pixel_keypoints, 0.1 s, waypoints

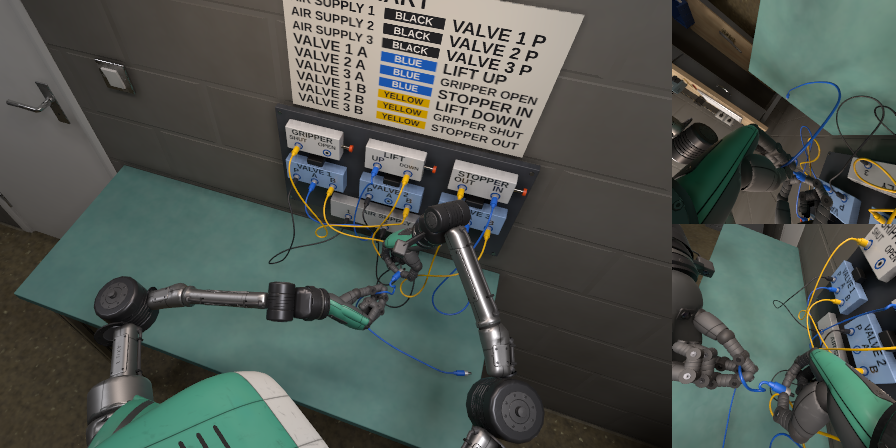R 138 111 1008, 10 82 57, -63 -39 67, 1, tips 17 35 106, 19 57 107, 6 45 63, -10 43 56, -22 41 51. L 89 139 975, 74 -49 46, -50 -86 -11, 0, tips 14 -43 125, 24 -48 125, 6 -49 125, -10 -43 56, -22 -41 51. Base. Camera 1104, -1 -59 -80

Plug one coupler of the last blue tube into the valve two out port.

R562508500565578502561573498t501508497i502490494m500500500r500500500l501499502 L499649500539592500544604500t502487496i499506497m499506497r500500500l501501501 B500500500
